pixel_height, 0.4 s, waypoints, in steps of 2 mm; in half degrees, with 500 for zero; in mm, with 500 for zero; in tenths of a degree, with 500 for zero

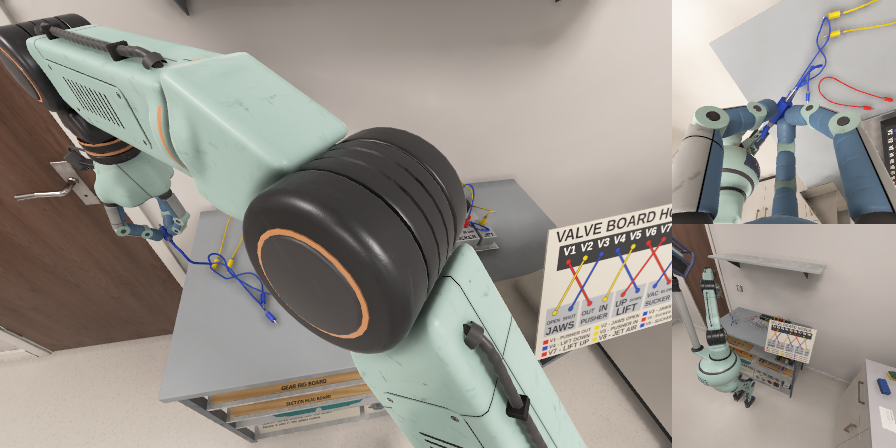R -278 355 316, -3 100 2, 72 1 70, 6, tips 0 -15 145, 5 6 143, -6 6 143. Base. Camera 1523, 0 74 68, 100 0 0

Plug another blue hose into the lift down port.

R155190623504530507494t500512495i489491492m512490491 B500500500
